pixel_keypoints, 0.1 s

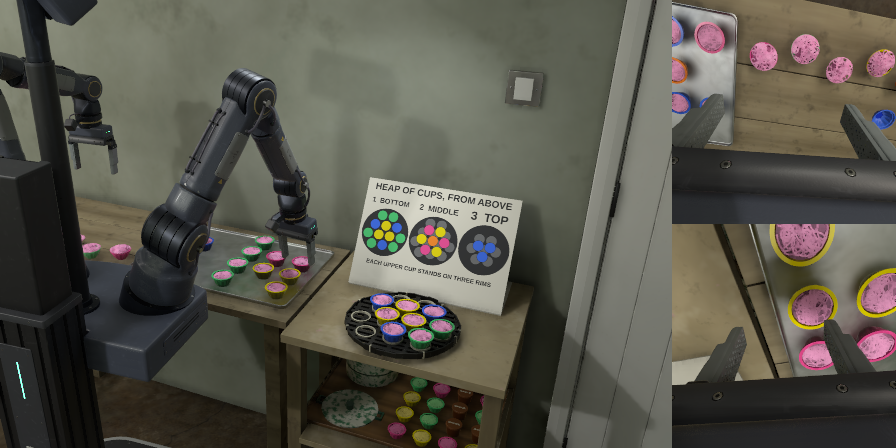R -101 87 1761, 6 85 52, -87 -21 45, 73. L -673 -160 1840, -2 91 40, -95 -14 27, 110. Base. Camera 1644, 2 -91 -41

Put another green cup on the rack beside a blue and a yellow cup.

R439485512458546514429535511 L255351500241410500280418500
